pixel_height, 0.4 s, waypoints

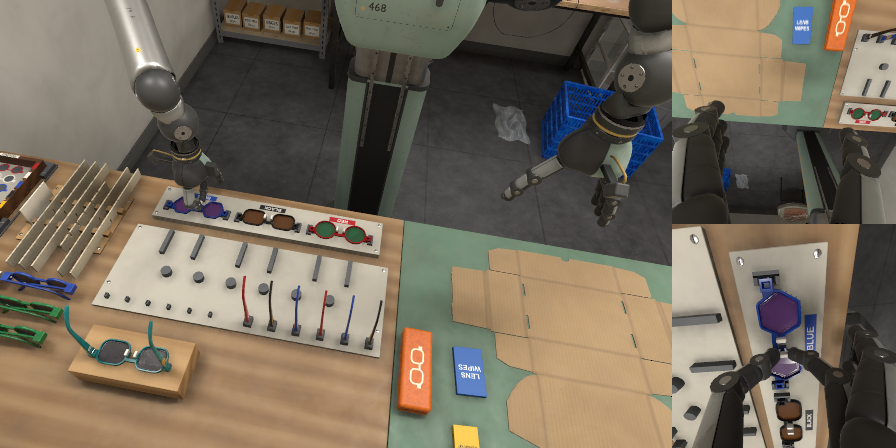R -266 777 655, 0 100 0, 16 0 99, 7, tips 0 -13 144, 23 78 145, 0 11 146, -23 78 145. L 399 488 449, 0 100 0, -99 0 16, 126, tips 0 76 145, 23 -74 147, 0 -74 147, -23 -74 147. Base. Camera 815, 6 79 61, 100 -8 0

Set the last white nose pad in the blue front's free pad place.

R200202033500500500493t500507497i500500500m500488495r500500500 L556200327500500500500 B500500500
